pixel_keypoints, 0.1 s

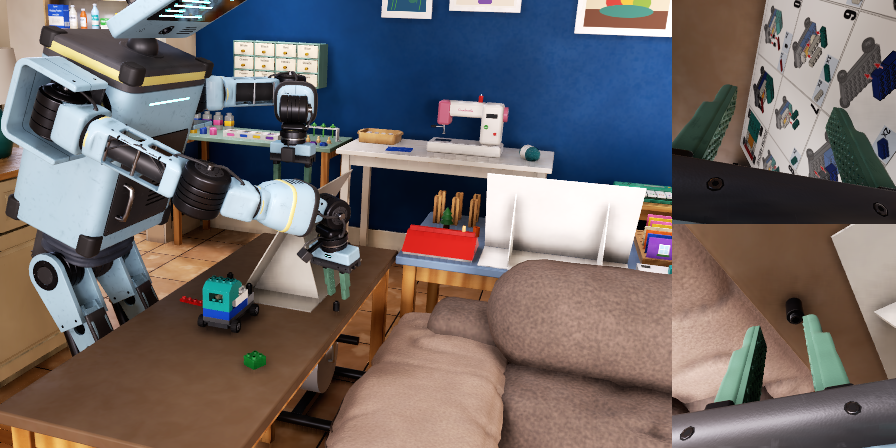R 6 159 1629, 9 90 43, -80 -19 57, 30. L -116 -95 1831, -4 96 27, 95 12 -28, 70. Base. Camera 655, 4 -96 -28

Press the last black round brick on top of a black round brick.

R496533504509604504492596504 L456378500 B500500500
